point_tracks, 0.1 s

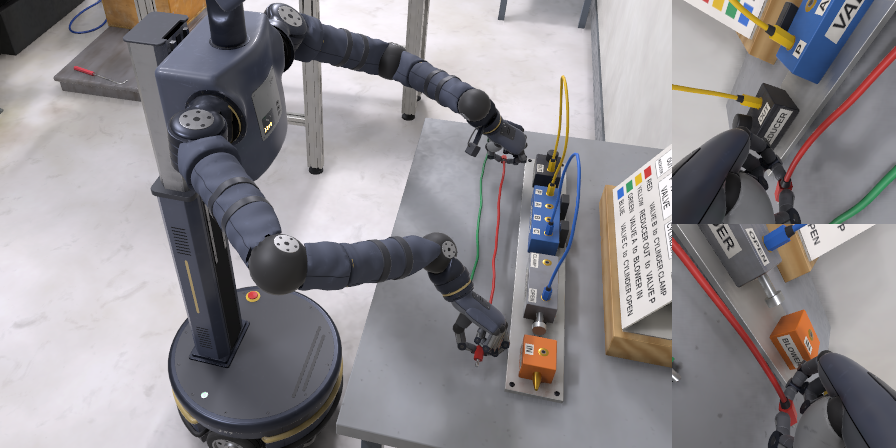R 267 248 1241, -9 95 30, 97 15 -20, 3, tips 18 34 105, 19 59 108, 6 46 62, -10 44 55, -22 42 51. L 424 -158 1673, 6 39 92, -96 -22 16, 4, tips 18 -33 107, 19 -58 108, 7 -45 62, -10 -43 56, -22 -42 51. Base. Camera 1057, -1 -74 -68
0: (488.0, 297.0, 1.205)
1: (471.6, 354.7, 1.243)
2: (484.1, 357.0, 1.239)
3: (0.018, 0.034, 0.105)
4: (0.019, 0.059, 0.108)
5: (0.006, 0.046, 0.062)
6: (-0.010, 0.044, 0.055)
7: (-0.022, 0.042, 0.051)
10: (512.1, 135.7, 1.563)
11: (498.5, 159.2, 1.674)
12: (507.9, 161.2, 1.671)
13: (0.018, -0.033, 0.107)
14: (0.019, -0.058, 0.108)
15: (0.007, -0.045, 0.062)
16: (-0.010, -0.043, 0.056)
17: (-0.022, -0.042, 0.051)
base: (0.000, 0.000, 0.000)

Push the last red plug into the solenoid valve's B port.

0: (487.7, 297.2, 1.188)
1: (473.0, 350.7, 1.243)
2: (483.8, 352.6, 1.239)
3: (0.018, 0.041, 0.102)
4: (0.020, 0.050, 0.103)
5: (0.007, 0.046, 0.062)
7: (-0.022, 0.043, 0.050)
10: (512.2, 127.5, 1.567)
11: (499.6, 158.3, 1.670)
12: (507.6, 159.7, 1.666)
13: (0.018, -0.041, 0.102)
14: (0.020, -0.049, 0.103)
16: (-0.011, -0.043, 0.056)
17: (-0.021, -0.041, 0.052)
